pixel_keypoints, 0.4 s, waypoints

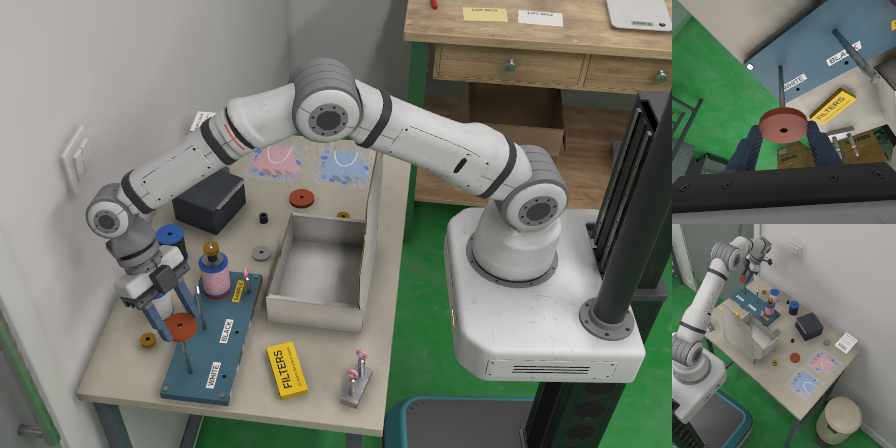R -262 165 1300, 37 83 42, 61 -56 56, 51. Base. Camera 1182, 0 -72 -70

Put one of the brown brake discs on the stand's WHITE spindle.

R317602539336701540362666536 B500500500
